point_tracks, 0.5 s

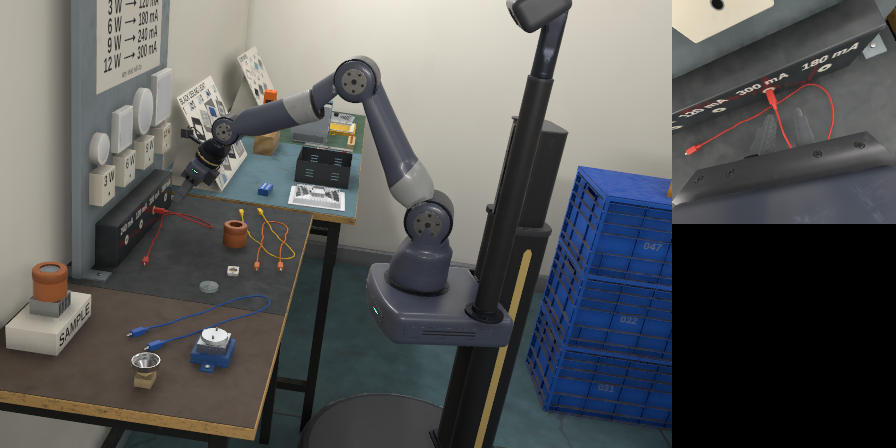R -394 -71 1739, -61 70 36, 15 -35 93, 26. Base. Camera 704, 13 -92 -36
0: (204.9, 159.9, 1.695)
1: (175.9, 197.8, 1.718)
2: (182.4, 192.2, 1.760)
base: (0.000, 0.000, 0.000)

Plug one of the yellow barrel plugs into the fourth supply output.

0: (223.9, 157.4, 1.712)
1: (196.2, 191.8, 1.756)
2: (207.7, 188.0, 1.794)
